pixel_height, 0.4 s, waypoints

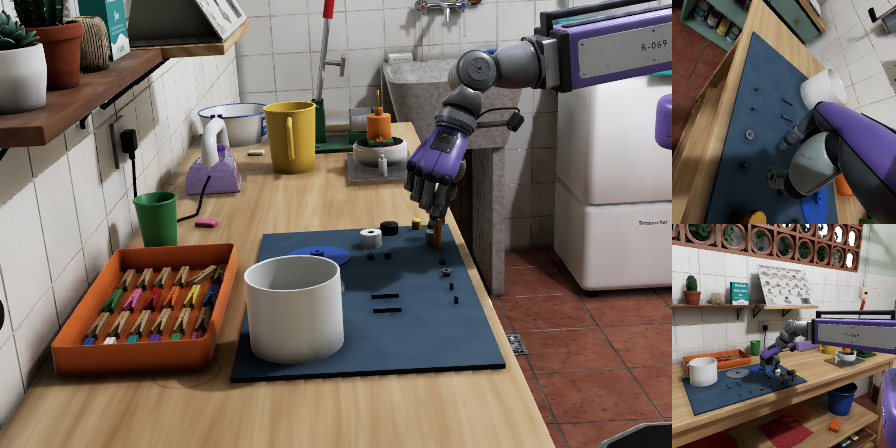R 135 421 1266, -16 98 14, -45 6 -89, 10, tips 15 27 122, 15 68 123, 6 36 87, -9 32 78, -18 33 70. Base. Camera 513, -2 32 95, 100 6 0

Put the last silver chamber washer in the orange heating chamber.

R447250049499492500500t500500500i500500500m500500500r500500499l501500501 B500500500
